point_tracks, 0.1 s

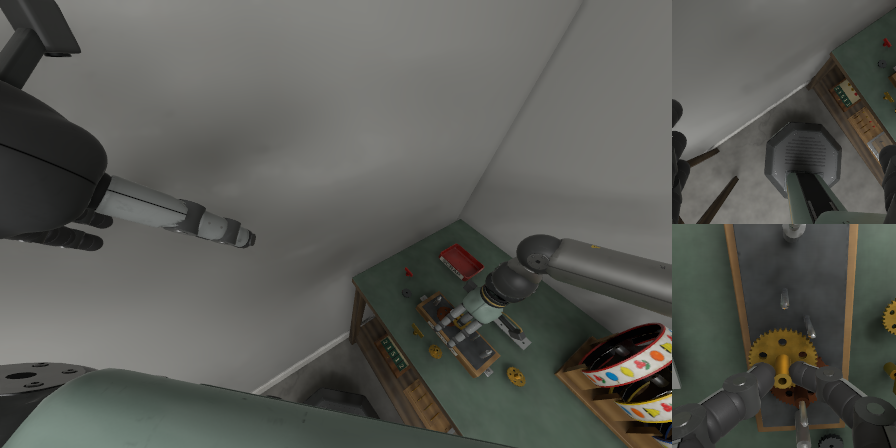R 375 273 646, 0 67 74, -86 38 -34, 8, tips 0 -15 145, 23 97 134, 0 11 147, -23 96 134. L -163 3 210, 6 30 95, 99 11 -10, 126, tips 0 76 145, 23 -74 147, 0 -74 147, -23 -74 147. Base. Camera 751, 0 -67 -74
0: (486.1, 300.4, 0.557)
1: (468.4, 315.1, 0.651)
2: (462.0, 320.1, 0.641)
3: (0.000, -0.015, 0.145)
4: (0.023, 0.097, 0.134)
5: (0.000, 0.011, 0.147)
6: (-0.023, 0.096, 0.134)
10: (-61.3, 144.9, 0.096)
11: (235.1, 234.9, 0.203)
12: (93.1, 217.3, 0.218)
13: (0.000, 0.076, 0.145)
14: (0.023, -0.074, 0.147)
15: (0.000, -0.074, 0.147)
16: (-0.023, -0.074, 0.147)
base: (0.000, 0.000, 0.000)

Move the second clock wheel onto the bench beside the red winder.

0: (491.4, 294.8, 0.538)
1: (471.5, 311.6, 0.630)
2: (466.8, 315.3, 0.623)
3: (0.000, -0.010, 0.143)
4: (0.023, 0.090, 0.139)
5: (0.000, 0.003, 0.143)
6: (-0.023, 0.089, 0.139)
10: (-63.5, 144.5, 0.096)
11: (234.5, 234.8, 0.203)
12: (92.4, 217.3, 0.217)
